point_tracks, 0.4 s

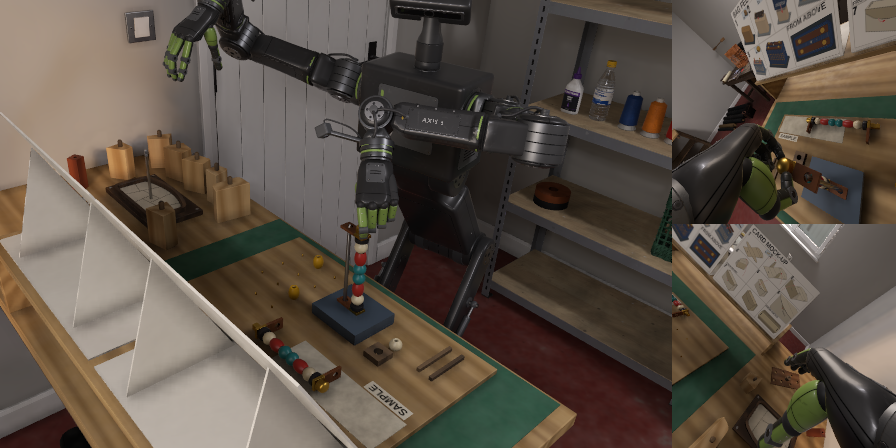R -310 -348 1406, -5 86 50, -61 37 -70, 96, tips 15 -12 123, 21 106 124, 4 106 125, -13 107 122, -28 104 102. L 53 18 1169, -4 87 49, 3 -49 87, 8, tips 18 -30 106, 18 -63 108, 6 -43 70, -10 -40 62, -20 -39 56. Base. Camera 817, 5 -87 -50
0: (194.7, 14.7, 1.346)
1: (217.3, 64.4, 1.447)
2: (178.2, 74.7, 1.365)
3: (0.015, -0.012, 0.123)
4: (0.021, 0.106, 0.124)
5: (0.004, 0.106, 0.125)
6: (-0.013, 0.107, 0.122)
7: (-0.028, 0.104, 0.102)
10: (367.4, 174.7, 1.110)
11: (362.8, 228.9, 1.181)
12: (363.0, 236.5, 1.156)
13: (0.018, -0.030, 0.106)
14: (0.018, -0.063, 0.108)
15: (0.006, -0.043, 0.070)
16: (-0.010, -0.040, 0.062)
17: (-0.020, -0.039, 0.056)
base: (0.000, 0.000, 0.000)

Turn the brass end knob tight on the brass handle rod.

0: (194.8, 14.7, 1.346)
1: (217.3, 64.4, 1.447)
2: (178.2, 74.7, 1.365)
10: (367.1, 175.5, 1.108)
11: (364.5, 231.1, 1.175)
12: (360.7, 235.9, 1.159)
13: (0.018, -0.038, 0.103)
14: (0.020, -0.052, 0.103)
15: (0.006, -0.043, 0.065)
16: (-0.010, -0.041, 0.057)
17: (-0.021, -0.039, 0.053)
